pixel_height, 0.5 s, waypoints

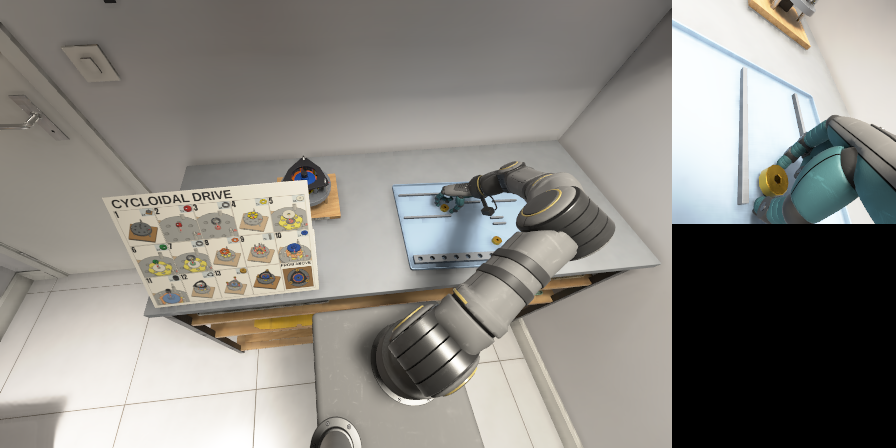R 344 672 508, 0 100 0, -82 0 57, 20, tips 13 17 104, 13 61 105, 5 36 62. Base. Head -6 57. Camera 690, 0 83 55, 100 0 0

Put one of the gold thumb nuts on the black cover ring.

R444206018500500500490t500506500i500493500m500500500 B500500500
